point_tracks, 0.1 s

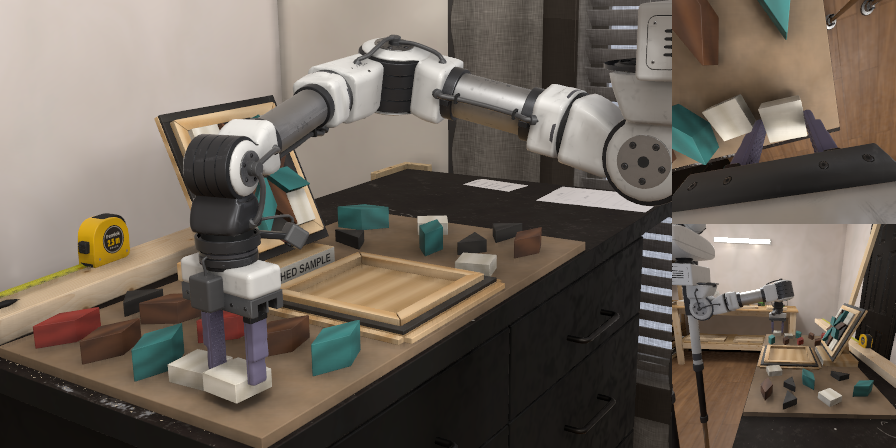R -110 156 1019, 4 97 26, 75 14 -64, 53. Base. Camera 460, -4 -97 -25
0: (228.2, 260.3, 0.988)
1: (213.4, 356.4, 1.043)
2: (258.7, 372.4, 0.996)
base: (0.000, 0.000, 0.000)

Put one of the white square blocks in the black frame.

0: (244.8, 227.2, 1.003)
1: (231.6, 324.5, 1.054)
2: (272.5, 337.0, 1.013)
